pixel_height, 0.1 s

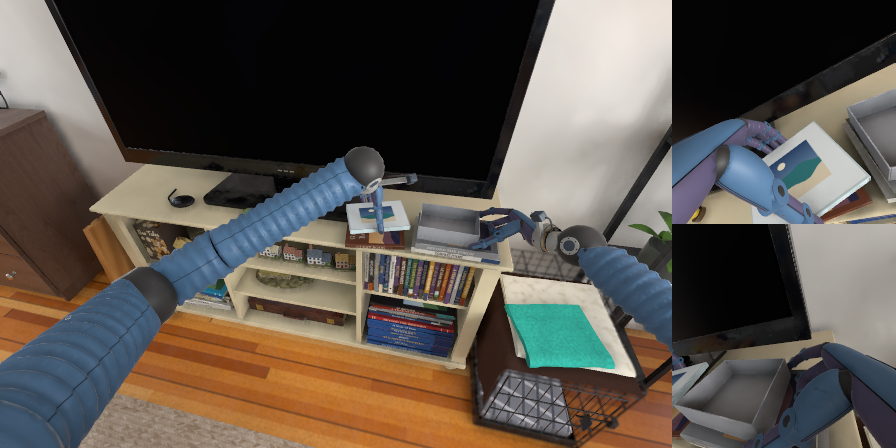R 338 602 661, -82 50 28, 33 0 95, 70, tips 16 -17 141, 16 100 142, 7 36 67, -9 36 58. L 86 569 704, 18 98 2, 7 0 -100, 107, tips 15 18 142, 23 -104 143, 6 -104 143, -11 -104 138. Camera 651, -3 65 76, 100 4 0

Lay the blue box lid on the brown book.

R474230049500500500505t500495500i500505500m500500502r500499501 L374222052500499500485t501487504i500508501m500505499r500503500
